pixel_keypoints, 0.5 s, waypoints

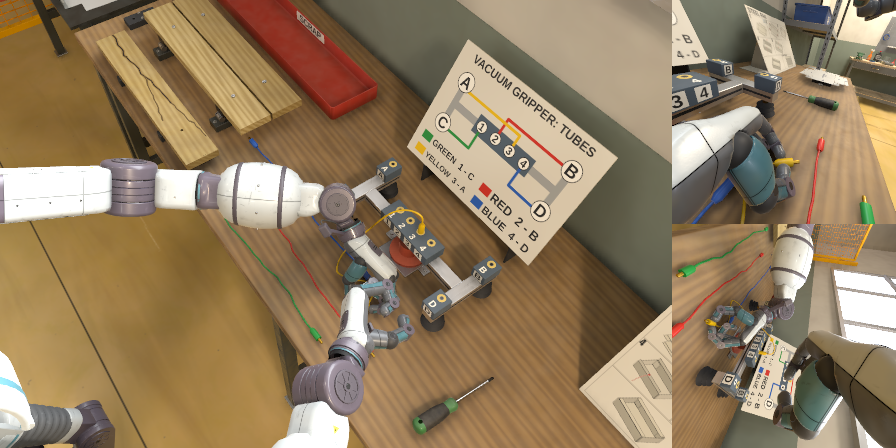R 123 152 1101, 84 -7 54, -36 -81 46, 9, tips 24 37 134, 26 79 135, 9 54 93. L 68 193 1357, -19 94 29, -96 -24 14, 2, tips 25 -41 133, 27 -71 135, 9 -56 79. Camera 1229, 0 -56 -83

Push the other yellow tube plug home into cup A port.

R513639501571636499563611502i500500500m500499500 L540556504525628504532631505t499496499i500502498m500502510
